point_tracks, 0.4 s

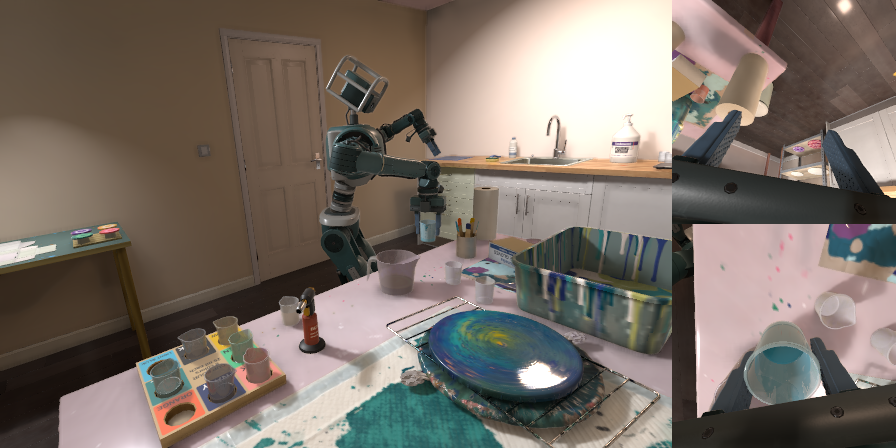R 316 24 1196, 6 96 27, 88 7 -46, 55. L 500 -354 1727, 52 85 3, 40 -27 88, 87. Base. Camera 539, -7 -96 -26
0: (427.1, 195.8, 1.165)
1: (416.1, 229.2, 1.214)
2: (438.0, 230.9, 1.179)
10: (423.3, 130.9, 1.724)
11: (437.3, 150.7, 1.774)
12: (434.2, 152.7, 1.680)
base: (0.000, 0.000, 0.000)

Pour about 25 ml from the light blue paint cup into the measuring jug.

0: (427.0, 195.7, 1.164)
1: (416.9, 229.3, 1.212)
2: (436.9, 230.8, 1.181)
